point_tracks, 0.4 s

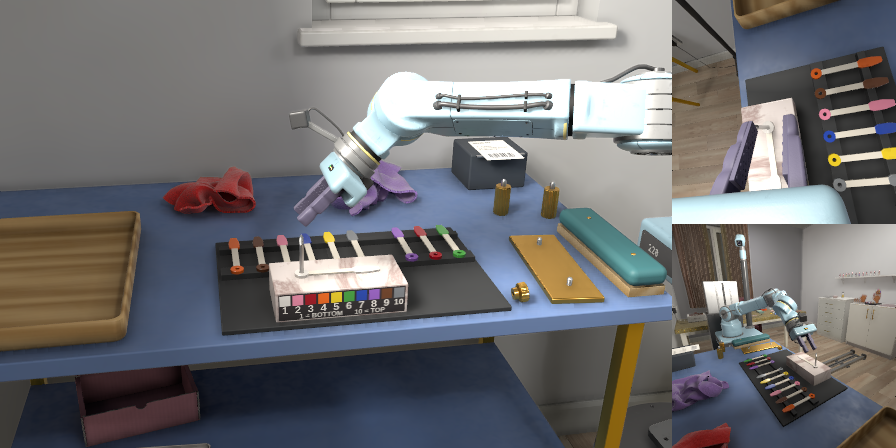R -45 -23 1052, -71 69 15, -17 -37 91, 29. Camera 547, 1 -91 -41
0: (364.1, 146.1, 1.034)
1: (305.5, 212.7, 1.030)
2: (300.8, 200.6, 1.074)

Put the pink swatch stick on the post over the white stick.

0: (346.4, 140.5, 1.088)
1: (299.6, 208.8, 1.063)
2: (286.0, 198.1, 1.103)
